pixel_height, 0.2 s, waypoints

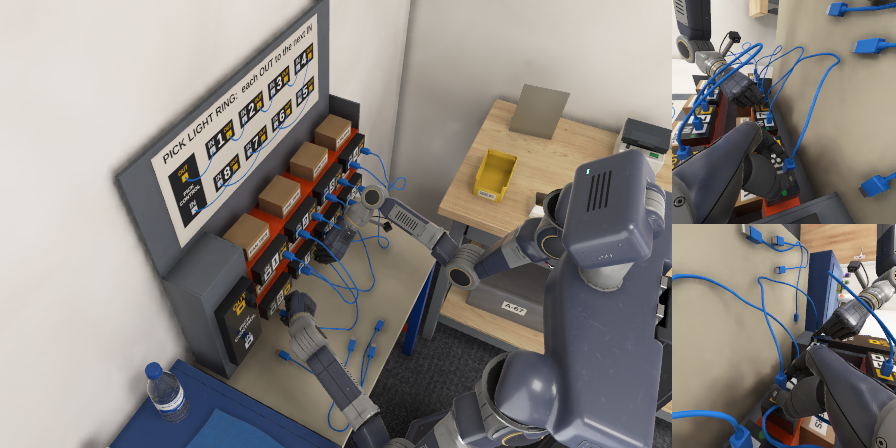R -35 1173 907, -68 69 27, -19 19 -96, 0, tips 25 43 121, 15 65 126, 6 45 62, -10 43 56, -22 42 51. L -114 1172 703, -63 71 33, -46 0 -89, 4, tips 15 -34 124, 16 -59 125, 7 -46 63, -10 -43 55, -22 -42 51. Base. Camera 1280, 1 76 65, 100 -1 0

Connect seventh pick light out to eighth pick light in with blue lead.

R317251107499501501501t492507498i504479493m500500500r499500500l501499501 L286313107500500500496t502487496i502512496m500500500r500500500l500500501 B500500500
